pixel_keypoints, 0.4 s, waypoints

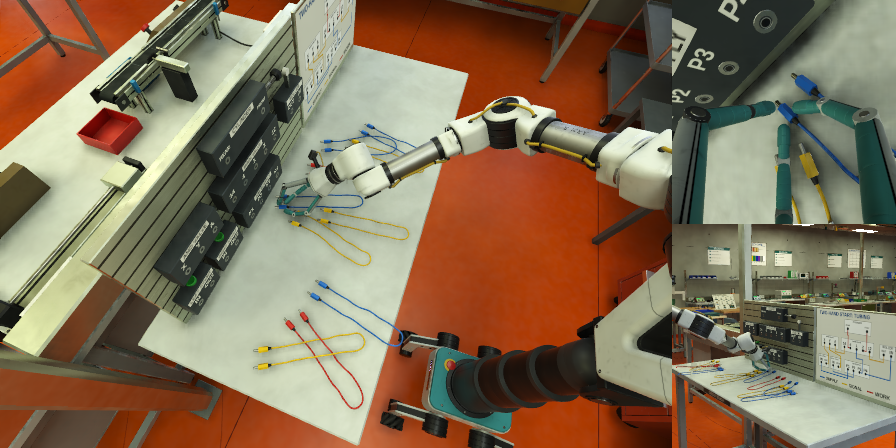R -159 -60 1039, -73 36 58, 68 33 65, 23, tips 0 -18 199, 15 9 199, -15 9 199. Base. Camera 899, 2 -49 -87

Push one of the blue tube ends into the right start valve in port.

R474447507441467504454476509t500500500i500500500m500500500 B500500500
